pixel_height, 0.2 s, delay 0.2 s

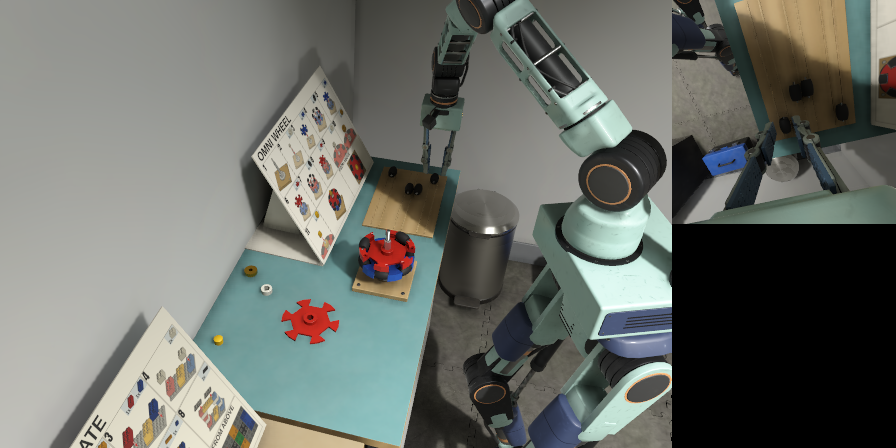R 253 930 1328, 0 100 -1, -97 0 25, 31. Base. Camera 996, 0 65 76, 100 0 0

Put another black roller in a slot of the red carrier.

R435164059502501500500 B500500500
